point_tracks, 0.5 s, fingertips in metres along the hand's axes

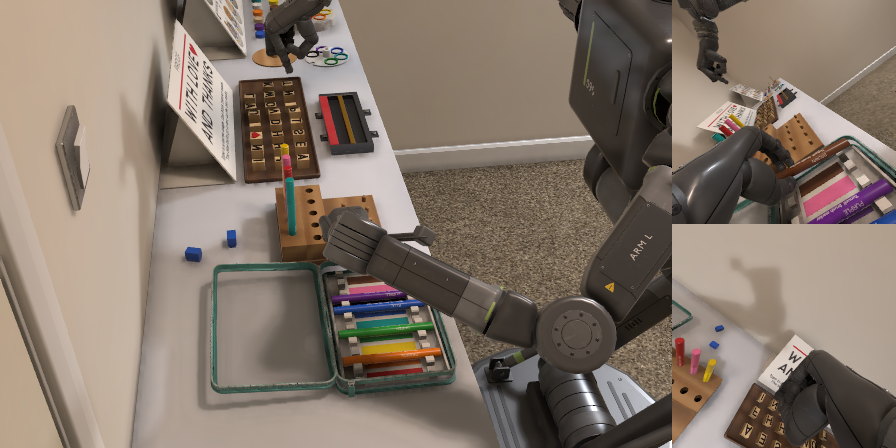R -85 -289 1369, 1 80 60, -99 9 -10, 0, tips 21 44 80, 18 47 124, 6 44 75, -10 40 67, -22 39 60. L 32 50 1234, 1 57 82, 10 82 -57, 10, tips 14 -33 124, 24 -58 126, 7 -58 125, -10 -43 56, -22 -42 51. Base. Camera 851, -1 -80 -61
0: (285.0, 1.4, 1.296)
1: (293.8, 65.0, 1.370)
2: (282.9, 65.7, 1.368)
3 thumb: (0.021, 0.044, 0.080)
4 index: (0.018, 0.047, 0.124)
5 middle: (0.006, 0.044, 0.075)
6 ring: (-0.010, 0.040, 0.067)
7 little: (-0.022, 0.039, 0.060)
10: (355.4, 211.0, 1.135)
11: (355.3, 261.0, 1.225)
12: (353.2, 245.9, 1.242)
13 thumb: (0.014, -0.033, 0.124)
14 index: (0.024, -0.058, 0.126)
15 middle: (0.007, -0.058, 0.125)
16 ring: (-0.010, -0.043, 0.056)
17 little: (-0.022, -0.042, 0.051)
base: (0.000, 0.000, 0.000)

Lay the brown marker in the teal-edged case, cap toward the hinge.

0: (285.1, 1.4, 1.296)
1: (293.8, 65.0, 1.369)
2: (282.9, 65.7, 1.368)
3 thumb: (0.021, 0.045, 0.080)
4 index: (0.017, 0.048, 0.124)
5 middle: (0.006, 0.044, 0.074)
10: (354.8, 227.1, 1.154)
11: (356.3, 275.7, 1.244)
12: (353.2, 258.8, 1.262)
13 thumb: (0.014, -0.031, 0.125)
14 index: (0.024, -0.059, 0.126)
15 middle: (0.007, -0.059, 0.125)
16 ring: (-0.010, -0.043, 0.055)
17 little: (-0.021, -0.041, 0.052)
